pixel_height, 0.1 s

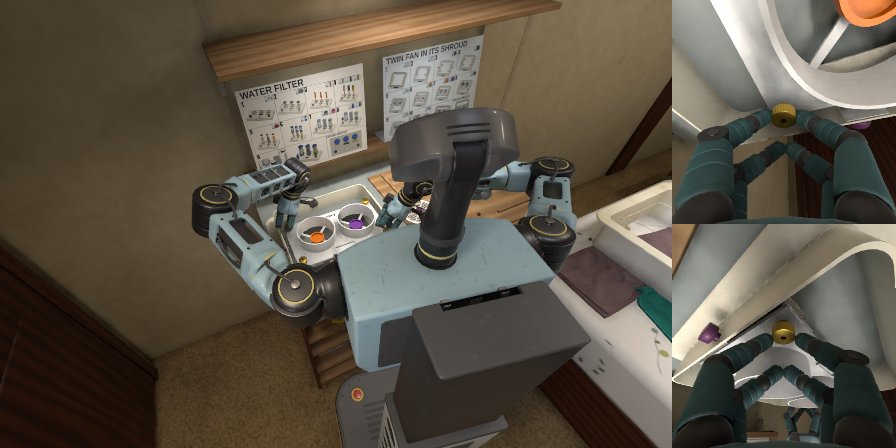R 110 744 709, -43 89 11, -27 -1 -96, 21, tips 18 -18 132, 19 19 131, -19 7 127, -19 -8 127. L -223 754 740, -34 94 -3, 7 0 -100, 21, tips 18 18 131, 19 -19 131, -19 -6 127, -19 9 127. Base. Camera 828, -4 72 70, 100 6 0

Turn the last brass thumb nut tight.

R383223093501470505510t500494500i500506500m500511502r500491502 L282223079501475498507t500503500i500496500m500495500r500504500 B500500500
